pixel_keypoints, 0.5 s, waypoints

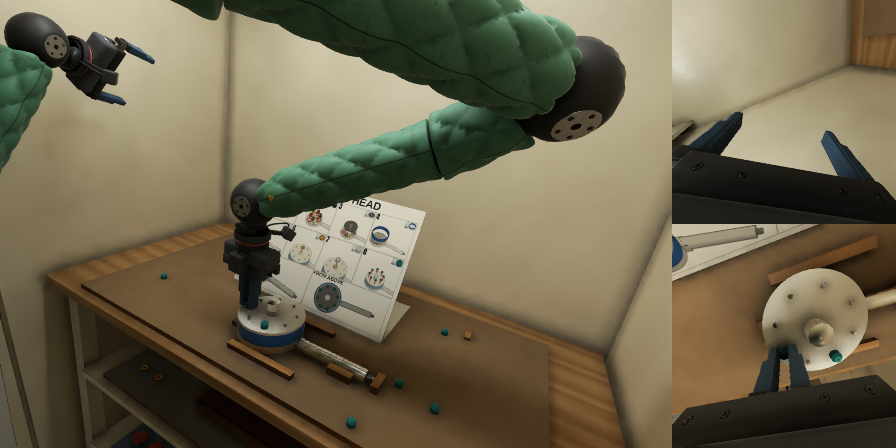R -177 155 745, -13 94 31, 82 27 -50, 14. L -463 -329 836, 25 -6 97, -67 71 22, 110. Base. Camera 486, 12 -94 -32

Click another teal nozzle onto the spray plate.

R416544508409620503416627513 L250255500282317500314250500 B500500500
